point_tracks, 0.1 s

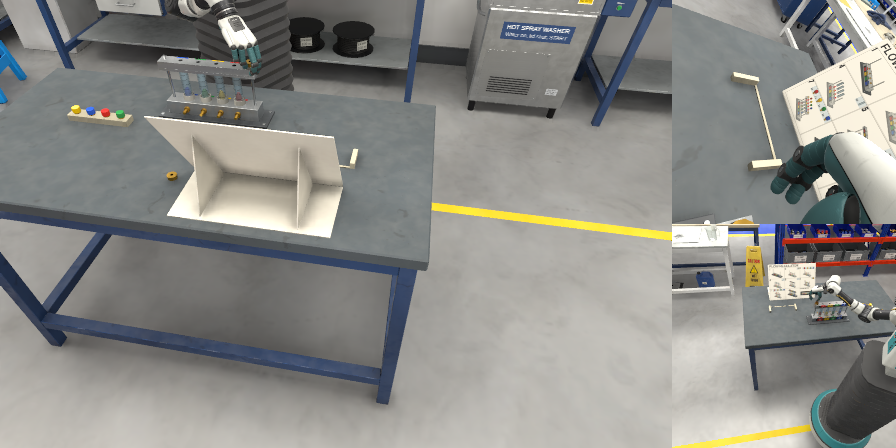R -249 -448 1304, -1 70 71, 64 55 -53, 31, tips 15 26 124, 24 72 125, 6 72 125, -10 40 66, -22 39 60. Base. Camera 1663, 1 -70 -71
0: (242.4, 23.9, 1.218)
1: (243.1, 63.1, 1.317)
2: (252.8, 69.7, 1.290)
3: (0.015, 0.026, 0.124)
4: (0.024, 0.072, 0.125)
5: (0.006, 0.072, 0.125)
6: (-0.010, 0.040, 0.066)
7: (-0.022, 0.039, 0.060)
base: (0.000, 0.000, 0.000)

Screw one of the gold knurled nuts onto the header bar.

0: (243.3, 19.8, 1.233)
1: (243.6, 58.7, 1.333)
2: (253.9, 65.6, 1.304)
3: (0.015, 0.022, 0.125)
4: (0.024, 0.071, 0.126)
6: (-0.010, 0.040, 0.065)
7: (-0.021, 0.039, 0.060)
